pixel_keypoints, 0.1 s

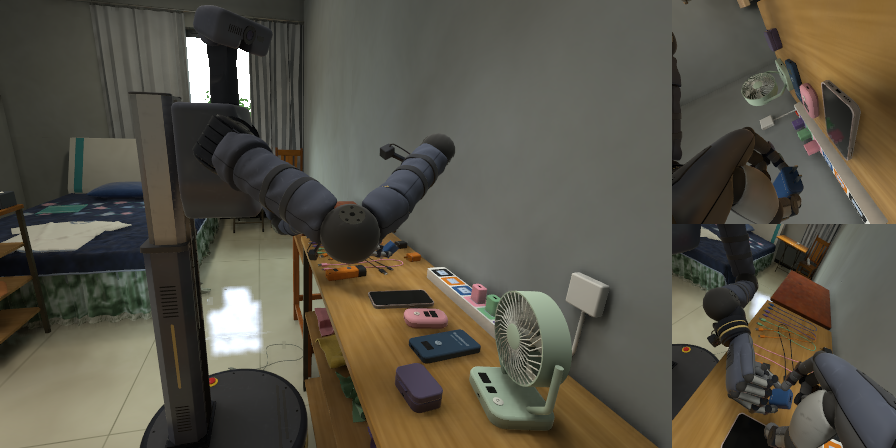R 139 -1 847, -23 95 23, -14 -26 95, 27, tips 15 17 124, 15 76 126, 6 43 74, -9 40 66, -21 39 59. L 134 74 917, 93 24 28, -22 -27 94, 17, tips 15 -24 124, 15 -67 125, 7 -45 64, -10 -42 56, -22 -41 51. Base. Camera 442, 3 -96 -28

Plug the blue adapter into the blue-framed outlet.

R570438541559508534551499540t500500500i500500499m500500500r500500500l500501500 L500529476541536466544540481t502476493i504524492m500500500r500501500l500500500 B500500500
